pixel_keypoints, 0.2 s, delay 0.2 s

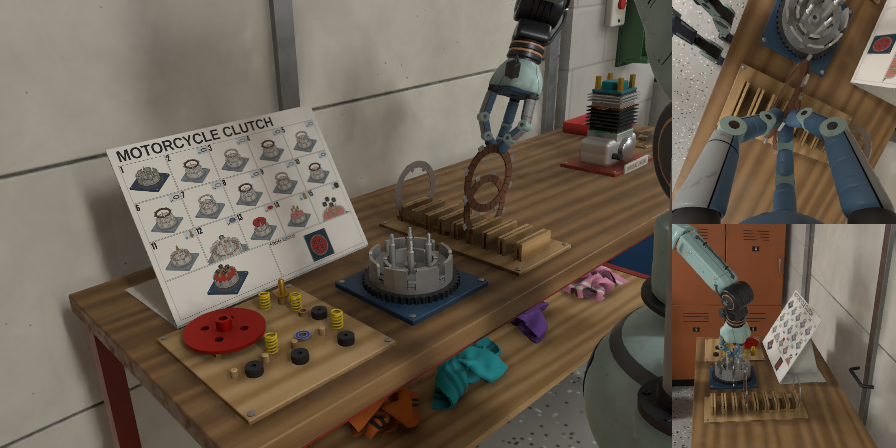R 288 -141 1098, -26 96 9, -60 -24 76, 0, tips 0 -9 146, 6 5 145, -5 5 146. Base. Camera 1334, -6 -93 -37

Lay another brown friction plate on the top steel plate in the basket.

R675297455643384428636385437t500515492i485489489m516488487
